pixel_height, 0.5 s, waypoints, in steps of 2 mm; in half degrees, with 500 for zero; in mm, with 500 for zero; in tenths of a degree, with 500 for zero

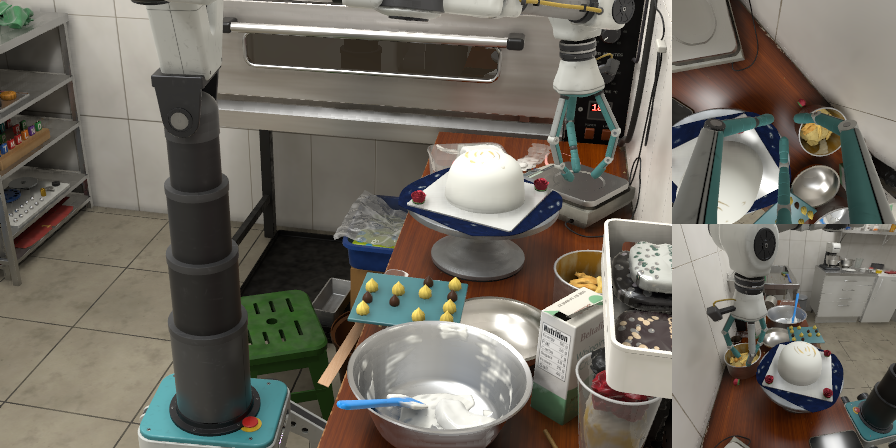R 428 631 1427, 12 99 -9, 3 -9 -100, 36, tips 0 -25 200, 21 12 200, -21 12 200. Base. Camera 1628, 0 46 89, 100 1 0

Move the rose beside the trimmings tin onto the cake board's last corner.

R617194490496542480501t500500500i500500500m500500500 B500500500
